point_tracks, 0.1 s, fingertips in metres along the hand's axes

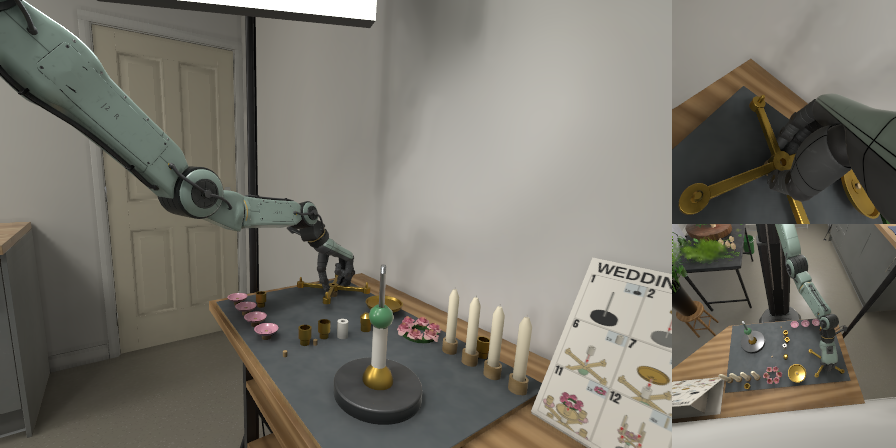R -6 190 1096, -3 98 18, 84 -7 53, 31, tips 20 31 148, 31 81 150, 9 82 150, -13 49 71. Base. Camera 1277, 3 -98 -18
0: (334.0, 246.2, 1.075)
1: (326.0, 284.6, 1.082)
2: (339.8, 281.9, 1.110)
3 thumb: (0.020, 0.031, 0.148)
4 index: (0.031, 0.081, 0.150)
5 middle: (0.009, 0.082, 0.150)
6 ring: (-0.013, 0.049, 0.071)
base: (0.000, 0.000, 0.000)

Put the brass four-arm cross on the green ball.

0: (334.9, 238.2, 1.057)
1: (328.8, 276.9, 1.069)
2: (338.8, 275.1, 1.088)
3 thumb: (0.023, 0.064, 0.137)
4 index: (0.029, 0.064, 0.145)
5 middle: (0.007, 0.065, 0.143)
6 ring: (-0.013, 0.050, 0.069)
